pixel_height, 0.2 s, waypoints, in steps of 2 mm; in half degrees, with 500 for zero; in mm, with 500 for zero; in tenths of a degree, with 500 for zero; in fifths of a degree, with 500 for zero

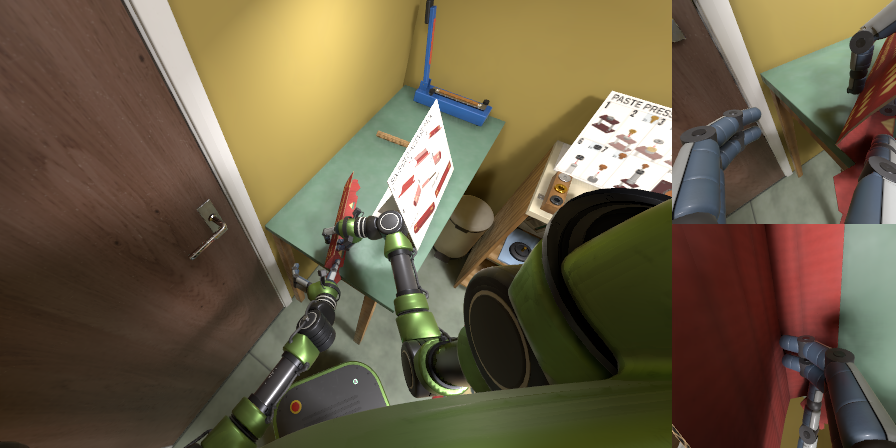R -12 812 450, -47 87 12, 85 49 -21, 2, tips 0 -15 144, 12 4 144, -12 4 144. L -89 809 362, -46 35 81, 88 26 39, 116, tips 0 100 130, 12 -33 147, -12 -33 147. Base. Head -20 57. Camera 1660, 0 84 54, 100 0 0

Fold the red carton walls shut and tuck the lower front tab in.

R332242423500500500504t500498500i500503500m500503501 L304268419496497510499t500501498i500500500m500500500 B500499500 E499500
